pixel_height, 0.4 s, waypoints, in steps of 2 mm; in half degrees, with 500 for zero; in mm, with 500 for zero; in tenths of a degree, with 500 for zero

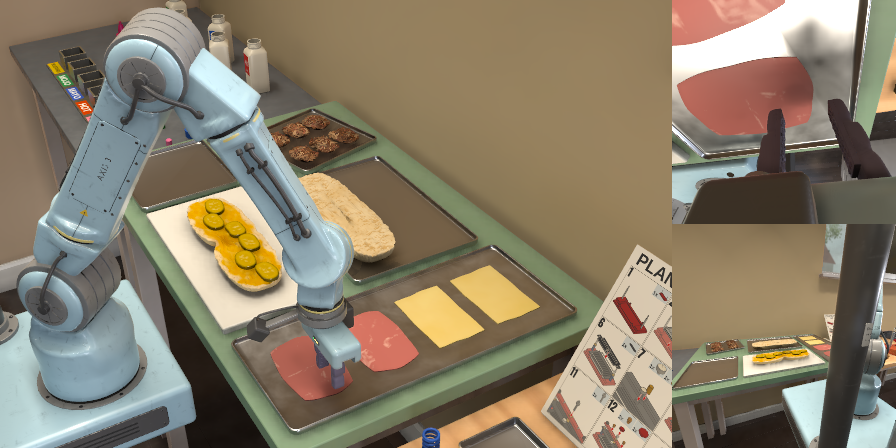R -52 861 960, -1 100 2, 46 3 -89, 36. Base. Camera 1787, -2 55 84, 100 4 0

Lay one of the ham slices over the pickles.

R322375449500500500500 B500500500
